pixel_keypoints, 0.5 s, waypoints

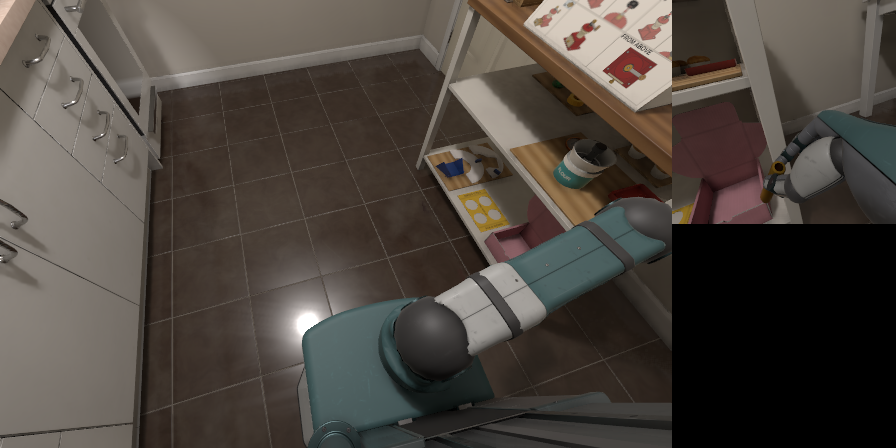R 622 153 898, 30 -30 91, 93 29 -22, 6, tips 17 31 125, 16 59 125, 6 44 64. Base. Head -12 58. Camera 1284, 0 -52 -85

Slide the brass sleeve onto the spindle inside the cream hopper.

R722595459703564463709566465t500507498i501493497m500500501 E501500
